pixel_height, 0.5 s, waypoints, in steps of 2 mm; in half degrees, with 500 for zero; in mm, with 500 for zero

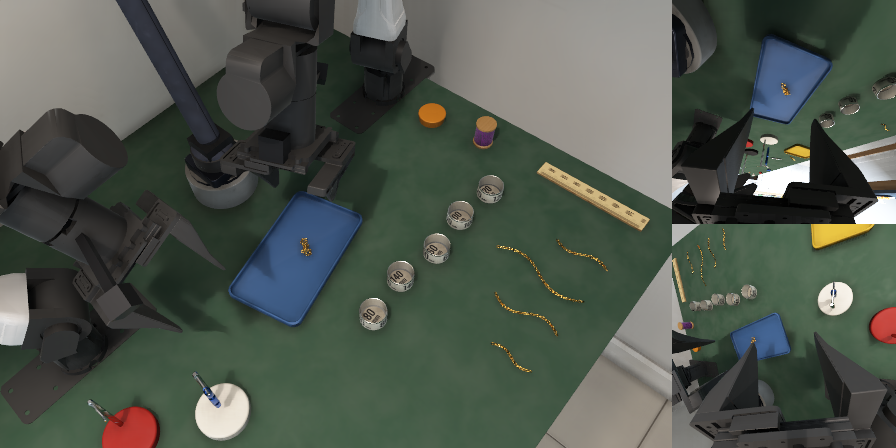R -184 527 275, 52 85 -1, -58 34 -74, 75. L -79 572 448, -11 94 -33, 94 -1 -34, 75. Camera 1526, -6 83 56, 100 7 0

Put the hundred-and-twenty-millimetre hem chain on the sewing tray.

L305171484500500500500
